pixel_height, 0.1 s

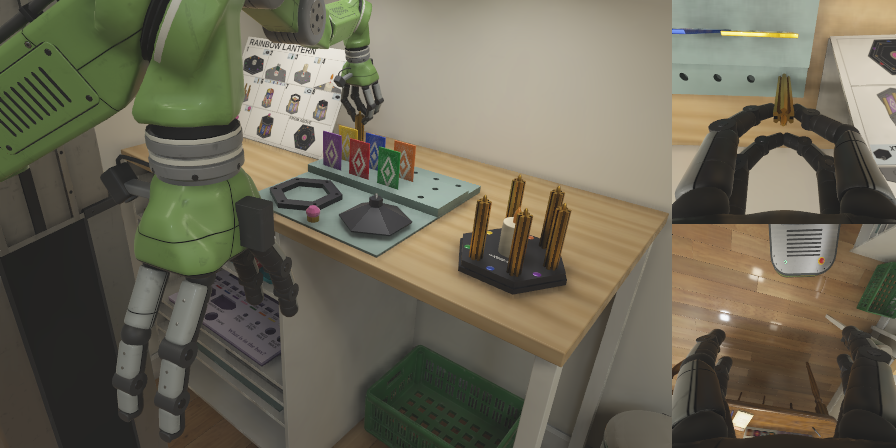R -89 276 319, 0 100 0, 45 0 89, 126, tips 18 -74 147, 18 74 147, -18 74 147, -18 -74 147. L 76 378 1336, 13 98 15, -75 0 66, 13, tips 18 14 146, 18 -15 146, -18 -5 142, -18 4 142. Base. Camera 501, 0 46 89, 100 -1 0

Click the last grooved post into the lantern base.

R218345226 L363109136500500500487t500467480i500548465m500535473r500464472 B500500500
